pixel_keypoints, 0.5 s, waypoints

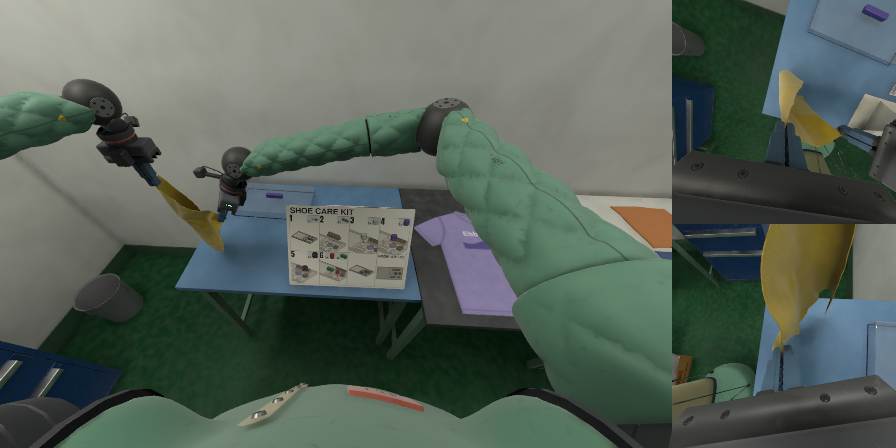R -361 -22 705, -52 65 55, -24 -73 64, 2. L -520 -122 638, 0 66 75, 100 0 1, 2. Base. Head 0 48. Camera 775, 1 -66 -75

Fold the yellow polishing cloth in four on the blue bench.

R387421479390470511391466503 L299391586328442579323445570 B500500500 E500500
